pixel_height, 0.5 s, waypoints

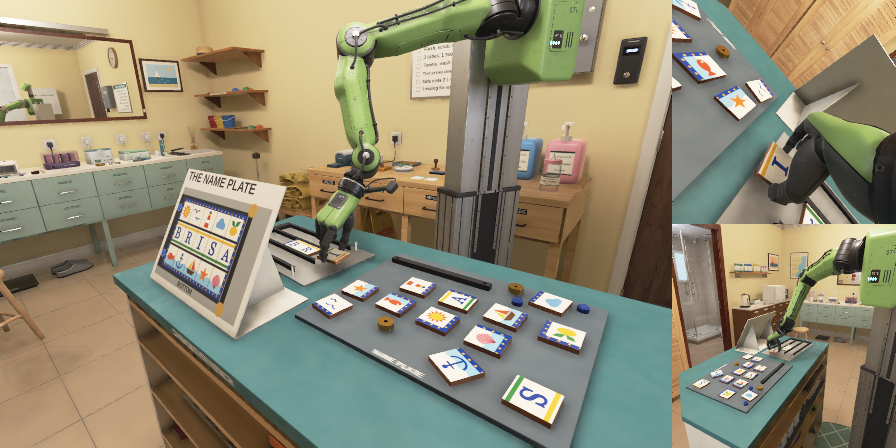R -17 318 751, -15 98 13, -61 1 -79, 33, tips 15 14 124, 15 79 126, 7 44 64, -10 42 56. Base. Camera 367, -1 32 95, 100 3 0

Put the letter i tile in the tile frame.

R330258053509432492485t500509499i501492499m500500500r500500500 B500500500
